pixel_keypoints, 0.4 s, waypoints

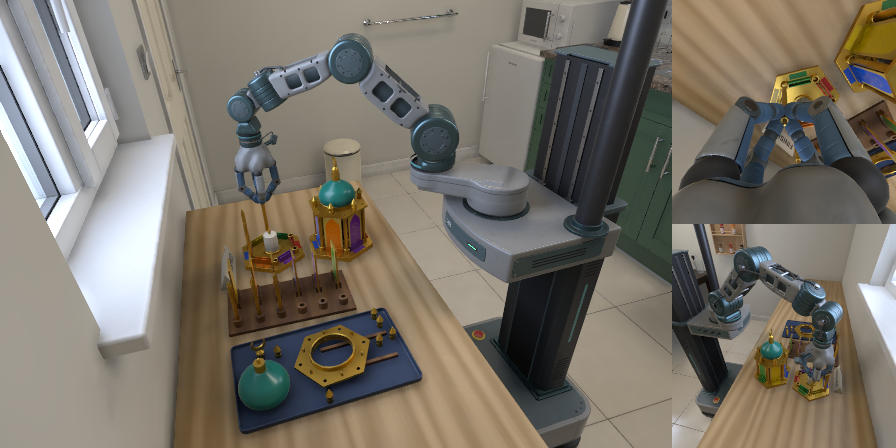R -210 -76 1222, 7 84 54, 30 50 -81, 3, tips 0 -11 156, 12 0 156, 0 11 156, -10 0 157. Base. Camera 730, -7 -84 -54

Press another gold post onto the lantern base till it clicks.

R418403505425460502426464508t500536470i450499447m500452448r550499447 B500500500
